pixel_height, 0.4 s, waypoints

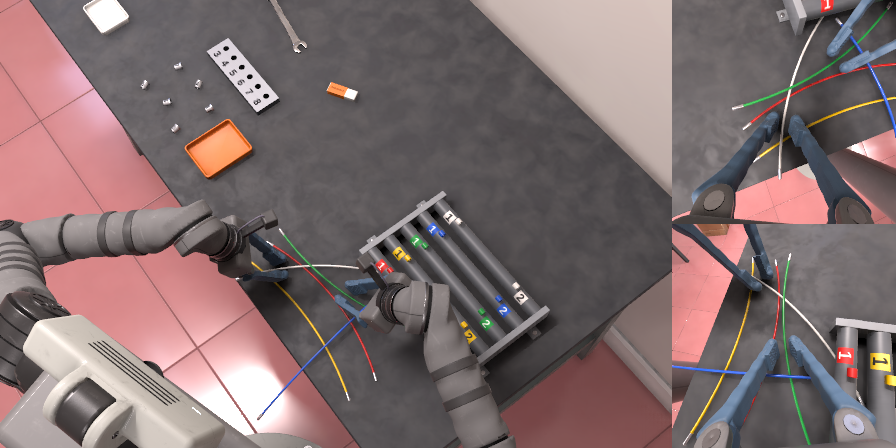R -63 1520 539, -53 76 37, 57 0 82, 16. L -197 1520 597, 45 89 6, 15 0 -99, 16. Camera 1539, -5 91 41, 100 6 0

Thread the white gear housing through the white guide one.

R348294019500500500496 L276266020500500500501
